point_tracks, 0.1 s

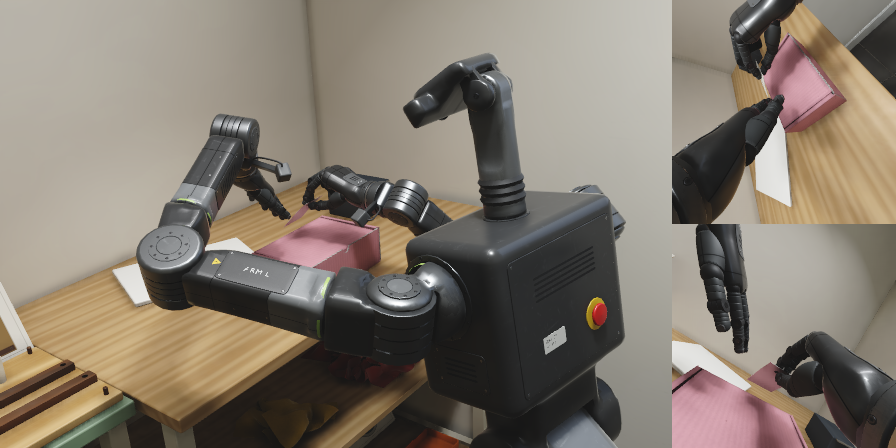R -50 -44 1587, -60 40 69, -52 -85 4, 0, tips 15 42 124, 24 53 125, 6 53 125, -10 43 56, -22 41 51. L -169 14 1469, -31 89 33, -48 15 -86, 30, tips 55 -104 74, 27 -144 97, 4 -154 102, -18 -145 98, -40 -123 85. Base. Camera 701, -8 -93 -37
0: (346.5, 175.3, 1.504)
1: (313.3, 205.5, 1.587)
2: (308.2, 197.3, 1.588)
3: (0.015, 0.042, 0.124)
4: (0.024, 0.053, 0.125)
5: (0.006, 0.053, 0.125)
6: (-0.010, 0.043, 0.056)
7: (-0.022, 0.041, 0.051)
10: (263.2, 172.6, 1.429)
11: (237.8, 232.6, 1.448)
12: (253.1, 228.4, 1.491)
13: (0.055, -0.104, 0.074)
14: (0.027, -0.144, 0.097)
15: (0.004, -0.154, 0.102)
16: (-0.018, -0.145, 0.098)
17: (-0.040, -0.123, 0.085)
base: (0.000, 0.000, 0.000)

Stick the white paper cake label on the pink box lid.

0: (348.5, 184.3, 1.506)
1: (316.4, 215.3, 1.589)
2: (311.2, 207.1, 1.590)
3: (0.015, 0.050, 0.121)
4: (0.022, 0.048, 0.123)
5: (0.006, 0.049, 0.122)
7: (-0.021, 0.041, 0.051)
10: (265.9, 172.4, 1.436)
11: (240.7, 232.1, 1.454)
12: (255.7, 228.0, 1.496)
15: (0.004, -0.153, 0.103)
16: (-0.018, -0.145, 0.097)
